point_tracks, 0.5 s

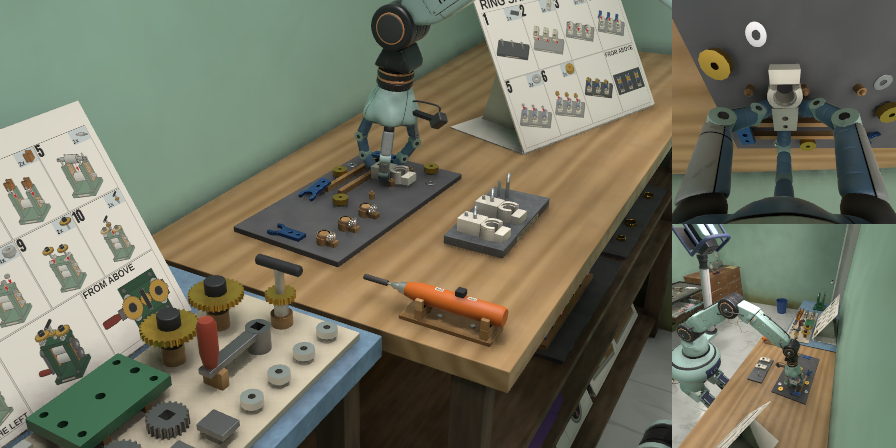R 84 -99 1397, -7 85 52, -91 15 -38, 31, tips 0 -21 146, 19 13 146, -23 13 147. Base. Camera 584, -2 -89 -46
0: (391.5, 100.7, 1.335)
1: (397.2, 163.8, 1.407)
2: (370.7, 167.5, 1.388)
3: (0.000, -0.021, 0.146)
4: (0.019, 0.013, 0.146)
5: (-0.023, 0.013, 0.147)
base: (0.000, 0.000, 0.000)

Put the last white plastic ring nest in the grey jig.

0: (436.3, 80.9, 1.282)
1: (434.7, 147.8, 1.352)
2: (416.9, 150.4, 1.338)
3: (0.000, -0.012, 0.143)
4: (0.008, 0.003, 0.140)
5: (-0.012, 0.007, 0.142)
